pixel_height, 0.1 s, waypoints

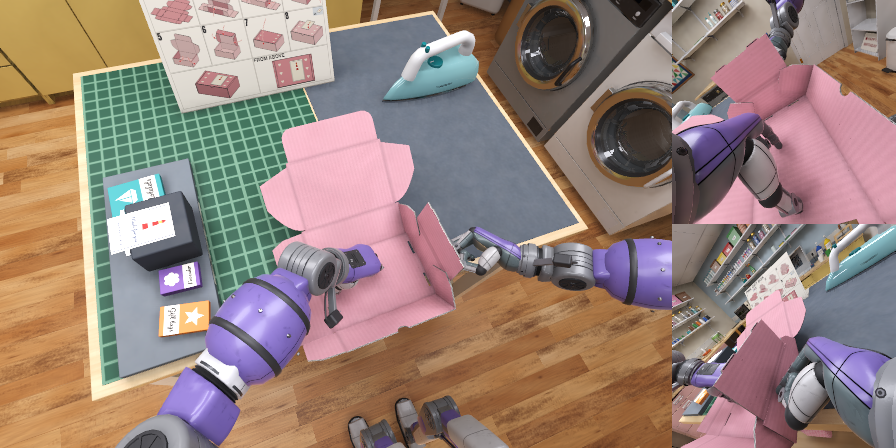R 259 651 238, -87 36 -35, -33 12 94, 0, tips 21 44 80, 17 48 124, 6 44 74, -10 40 66. L 87 703 212, 0 100 1, -87 0 -49, 51, tips 13 -1 124, 13 -92 125, 6 -44 73, -10 -41 65. Base. Camera 719, 6 90 44, 100 -6 0

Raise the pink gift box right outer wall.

R430262068499494495500t500501500i500501501m500500500r500500501 L356283008499500501499t502500500i501500500m500500500r500500498 B500500500
